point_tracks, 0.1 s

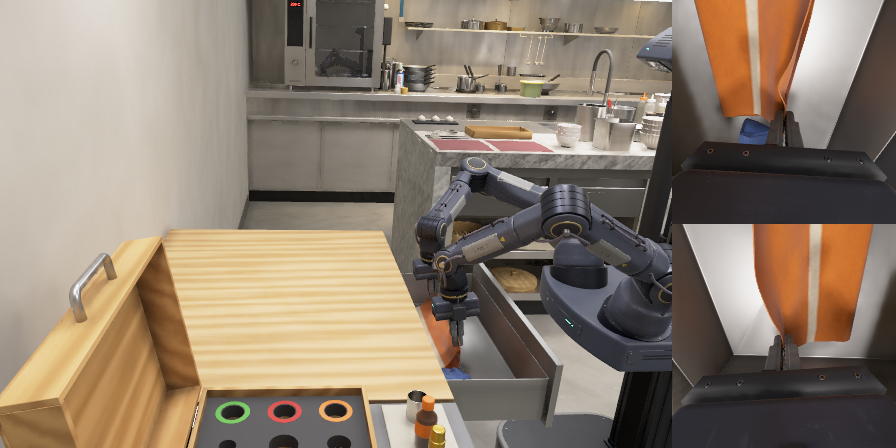R 294 215 1682, 10 91 41, -99 13 -3, 3. L 313 300 1440, 12 96 27, 99 -13 2, 3. Base. Camera 1485, 3 -94 -33
0: (431.5, 259.4, 1.633)
1: (436.6, 294.1, 1.682)
2: (429.0, 295.1, 1.682)
10: (453.6, 296.6, 1.408)
11: (460.9, 338.9, 1.440)
12: (451.9, 340.1, 1.440)
base: (0.000, 0.000, 0.000)

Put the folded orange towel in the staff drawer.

0: (436.1, 268.4, 1.642)
1: (444.5, 301.4, 1.692)
2: (438.1, 302.9, 1.692)
10: (458.7, 306.0, 1.420)
11: (469.9, 347.1, 1.450)
12: (462.4, 348.8, 1.450)
